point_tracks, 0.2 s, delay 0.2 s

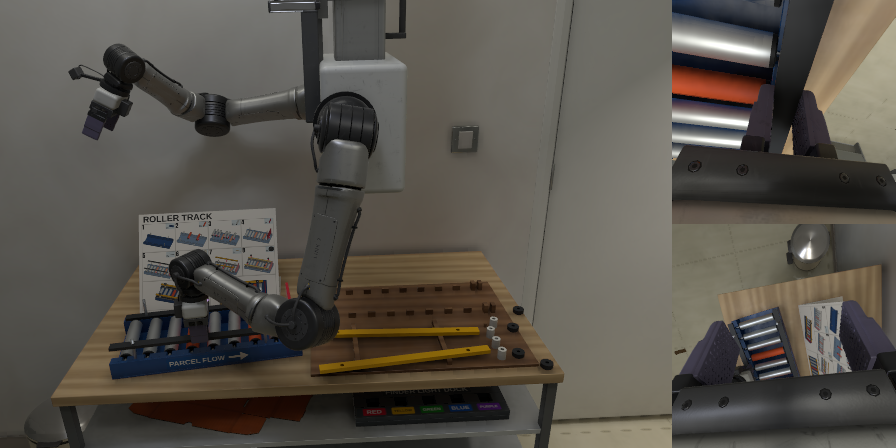R -583 -237 1349, -48 82 31, -3 -37 93, 94. L -323 261 1298, 2 93 38, 17 37 -91, 21. Base. Camera 810, -3 -93 -37
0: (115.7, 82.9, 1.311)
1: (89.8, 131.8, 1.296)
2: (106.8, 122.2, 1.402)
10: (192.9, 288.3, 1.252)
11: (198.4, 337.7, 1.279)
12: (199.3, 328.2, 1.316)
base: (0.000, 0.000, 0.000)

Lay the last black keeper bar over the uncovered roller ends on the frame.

0: (115.7, 82.9, 1.311)
1: (89.9, 131.8, 1.296)
2: (106.8, 122.2, 1.402)
10: (193.9, 298.5, 1.263)
11: (199.8, 346.6, 1.292)
12: (200.6, 338.4, 1.324)
